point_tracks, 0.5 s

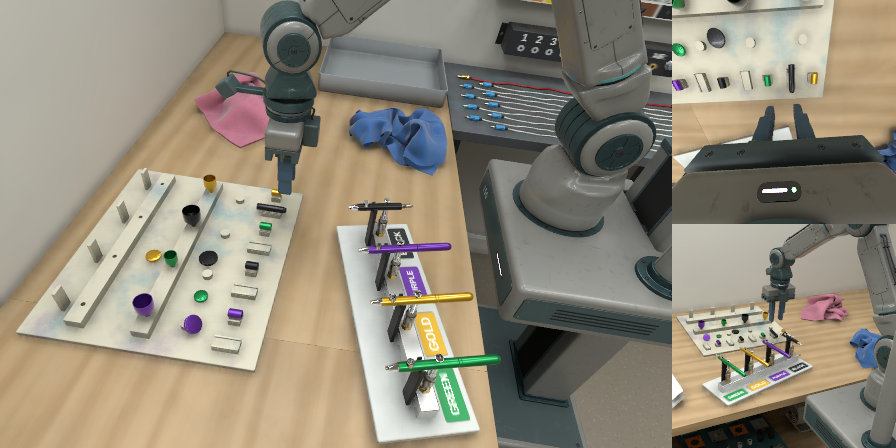R -78 -71 688, -10 71 69, 8 -69 72, 27. Base. Camera 1341, 9 -71 -70
0: (287.6, 111.5, 0.605)
1: (283.5, 187.7, 0.671)
2: (288.3, 169.8, 0.705)
base: (0.000, 0.000, 0.000)

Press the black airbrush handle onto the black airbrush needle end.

0: (264.6, 123.8, 0.642)
1: (262.4, 194.8, 0.708)
2: (268.8, 177.6, 0.742)
base: (0.000, 0.000, 0.001)
